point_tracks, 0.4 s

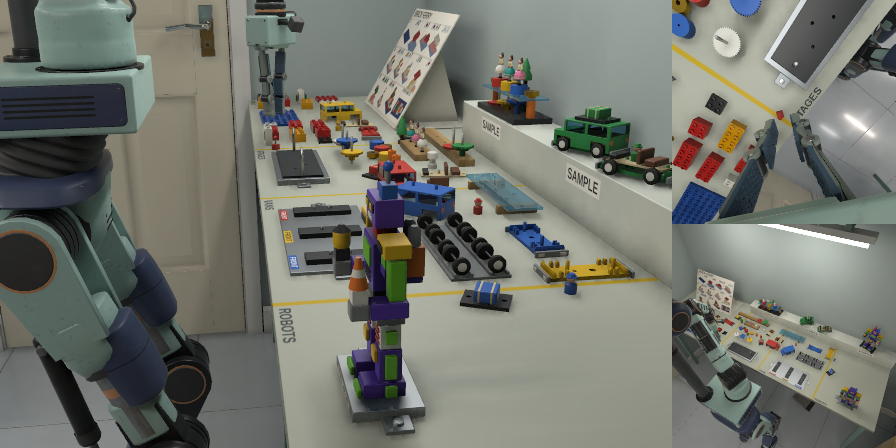R -130 -250 1554, 1 95 30, -53 26 -81, 22. Base. Camera 349, -1 -95 -32
0: (270.8, 45.4, 1.518)
1: (279.0, 102.6, 1.571)
2: (267.0, 105.3, 1.537)
base: (0.000, 0.000, 0.000)

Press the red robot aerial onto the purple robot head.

0: (271.5, 59.4, 1.536)
1: (279.7, 115.3, 1.590)
2: (267.8, 118.4, 1.557)
